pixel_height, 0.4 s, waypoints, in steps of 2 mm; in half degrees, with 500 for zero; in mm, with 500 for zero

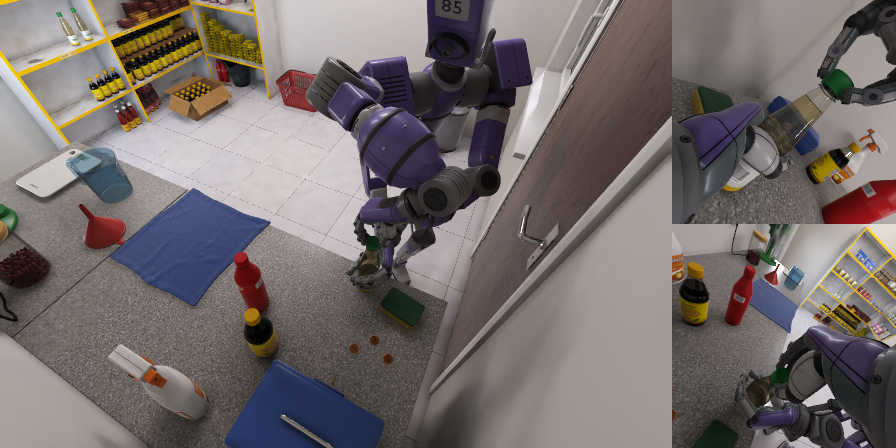R 84 563 427, 0 100 1, -86 -1 51, 21, tips 16 29 124, 24 65 126, 6 65 126, -10 43 56. L 47 682 410, -89 14 -44, -45 0 90, 4, tips 15 -35 122, 21 -59 123, 4 -49 122, -12 -53 120. Camera 1632, 0 76 65, 100 0 0

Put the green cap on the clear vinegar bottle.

R372241534500469499505t500497500i500503500m500503500r500500501 L353275475500500500496t501488497i500504499m500500500r500502499
